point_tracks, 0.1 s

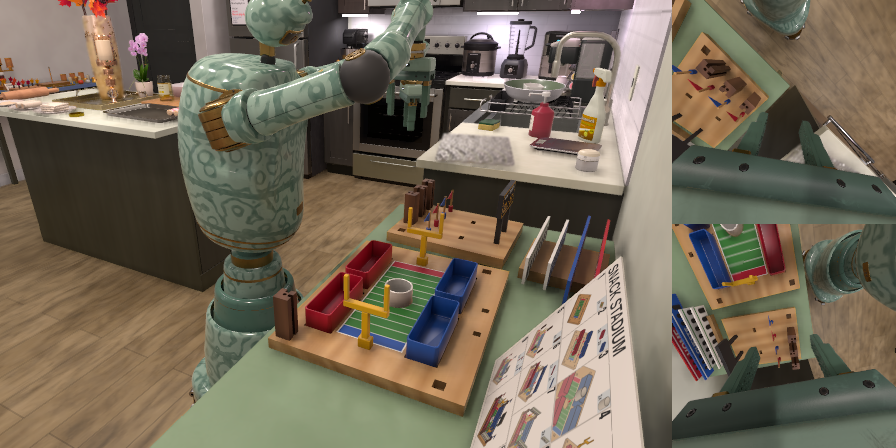R 169 -269 1096, 1 91 41, -89 -18 42, 71. L 220 -301 1391, 0 91 42, -7 -42 91, 45. Base. Camera 566, 0 -91 -41
0: (408.7, 56.6, 1.046)
1: (424.6, 111.5, 1.077)
2: (388.1, 108.6, 1.115)
10: (410.6, 82.4, 1.341)
11: (405.6, 121.2, 1.421)
12: (410.1, 125.9, 1.362)
base: (0.000, 0.000, 0.000)

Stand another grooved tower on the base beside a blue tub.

0: (408.6, 56.6, 1.048)
1: (424.6, 111.3, 1.078)
2: (388.1, 108.5, 1.116)
10: (410.5, 82.4, 1.343)
11: (405.6, 121.2, 1.422)
12: (410.1, 125.9, 1.363)
